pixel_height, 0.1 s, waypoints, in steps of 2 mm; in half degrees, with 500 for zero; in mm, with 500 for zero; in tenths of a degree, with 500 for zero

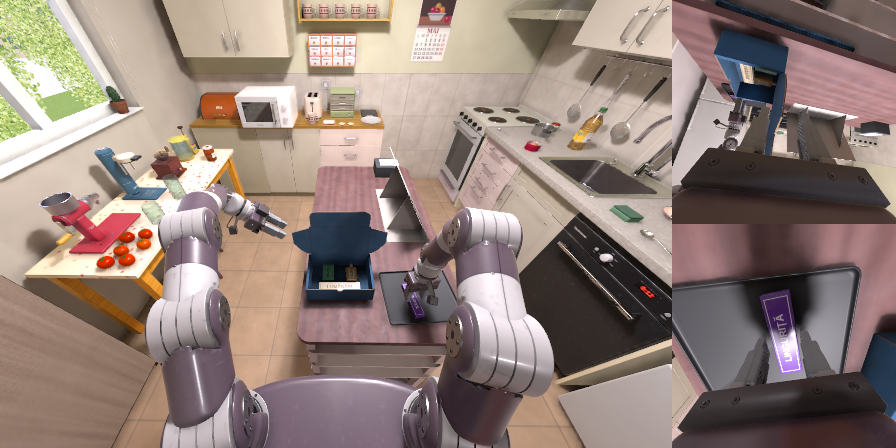R 277 726 398, -1 100 0, -99 -1 -14, 45. L -190 556 555, 73 68 6, -9 0 100, 40. Base. Camera 1647, 0 69 72, 100 0 0

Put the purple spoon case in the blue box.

R412297452500498499500 L281229546500500500501 B500500500
